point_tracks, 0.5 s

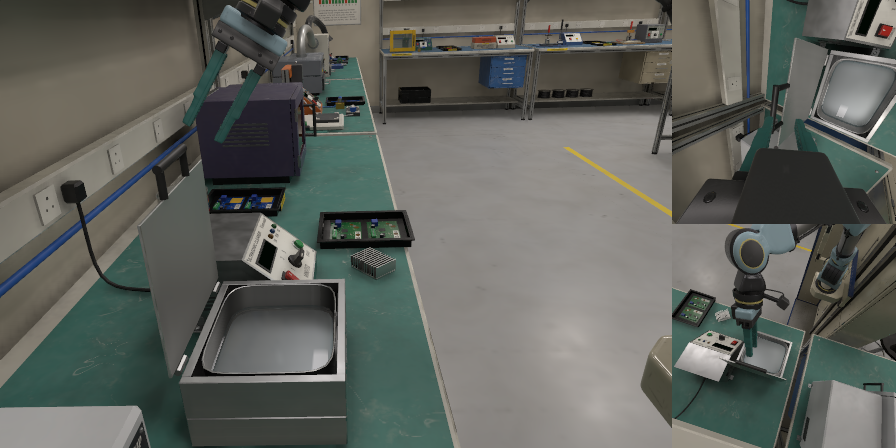R -163 -126 621, -51 84 21, 85 46 25, 32. Camera 1395, -3 -91 -40
0: (250.8, 37.0, 0.596)
1: (187.1, 113.2, 0.614)
2: (224.4, 133.8, 0.627)

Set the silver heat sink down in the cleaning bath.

0: (301.7, 63.3, 0.664)
1: (250.0, 137.5, 0.686)
2: (289.3, 152.3, 0.706)
